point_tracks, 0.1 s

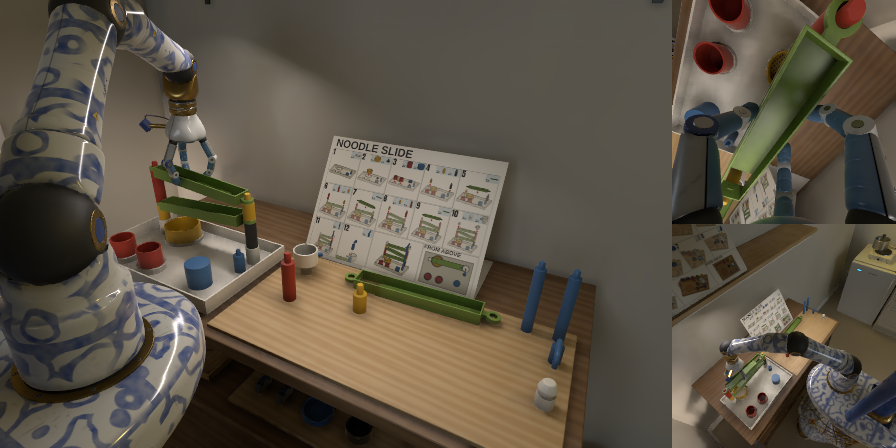R -355 -121 1064, -6 88 47, 50 -38 78, 57, tips 0 -40 147, 30 18 146, -30 18 146. Base. Camera 554, 0 -90 -44
0: (183.9, 124.4, 1.008)
1: (176.2, 177.9, 1.034)
2: (200.5, 168.6, 1.094)
3: (0.000, -0.040, 0.147)
4: (0.030, 0.018, 0.146)
5: (-0.030, 0.018, 0.146)
base: (0.000, 0.000, 0.000)

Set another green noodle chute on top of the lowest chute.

0: (183.9, 124.6, 1.008)
1: (175.6, 178.4, 1.033)
2: (201.2, 168.6, 1.096)
3: (0.000, -0.043, 0.147)
4: (0.032, 0.019, 0.146)
5: (-0.032, 0.019, 0.146)
